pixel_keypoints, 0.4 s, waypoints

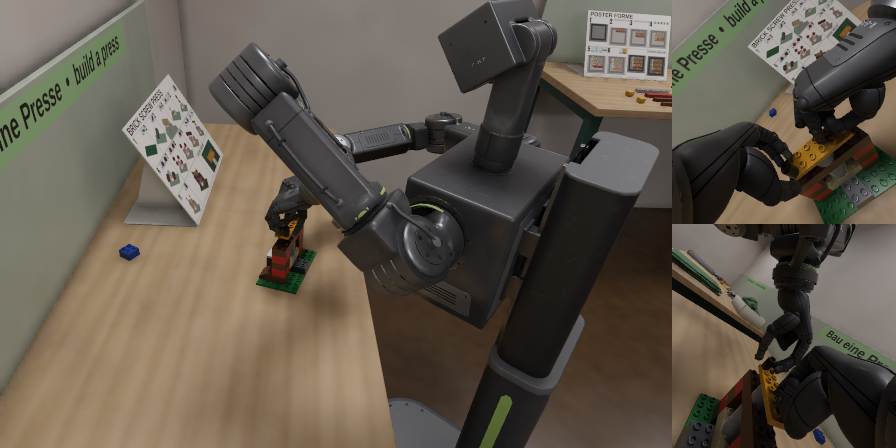R -101 -15 1083, -37 92 10, -45 -8 -89, 0, tips 18 37 68, 15 40 105, 5 37 62, -8 34 56, -19 32 50. L -104 11 1028, -10 82 56, 97 21 -13, 25, tips 12 -21 105, 20 -59 105, 5 -59 105, -9 -35 50, -18 -34 44. Base. Camera 737, 8 -83 -56

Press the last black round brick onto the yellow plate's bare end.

R474417502457491502453490502t500500500i501494498m500500500r500500500l500500500 L454421490463498490440491491t500503500i500498500m501498500r500501506l500501505 B500500500
